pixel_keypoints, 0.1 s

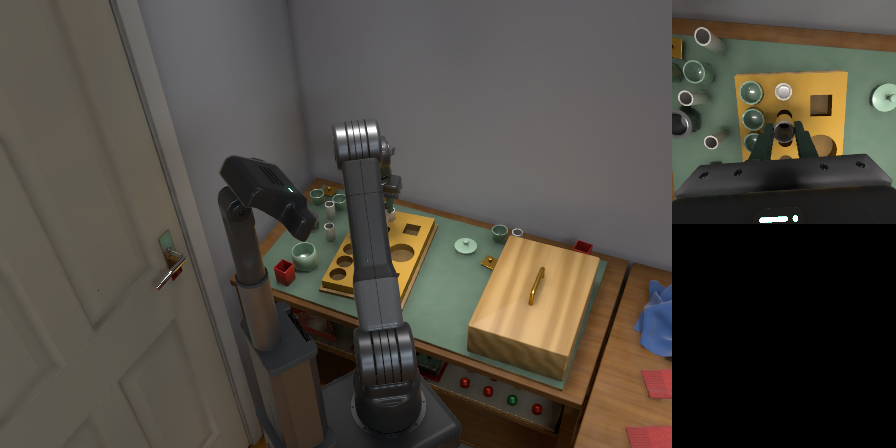R 134 -47 2004, 14 62 78, 94 15 -29, 29. Base. Camera 1445, -9 -74 -66

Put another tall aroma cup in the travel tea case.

R542442509540481507552484508 B500500500
